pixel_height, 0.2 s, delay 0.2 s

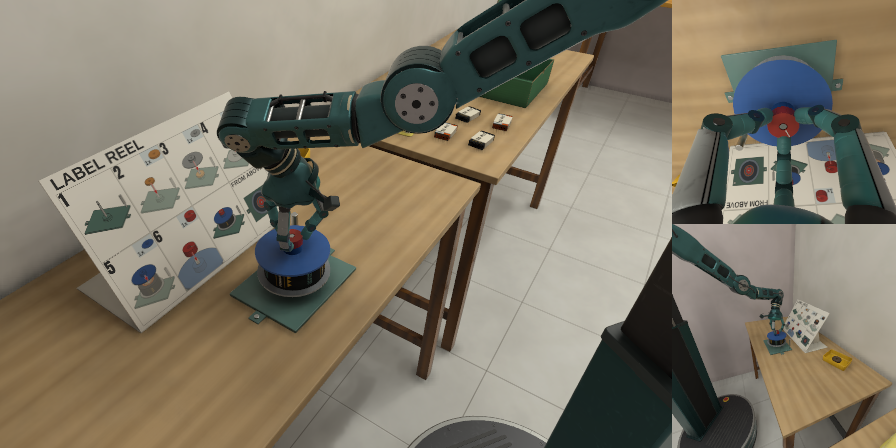R -76 566 684, -3 100 1, -95 -3 -32, 30, tips 0 -23 151, 20 11 151, -20 12 151. Base. Camera 687, 0 62 79, 100 -1 0

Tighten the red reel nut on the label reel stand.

R291234122496607502485t500519491i474485483m525486484 B500500500
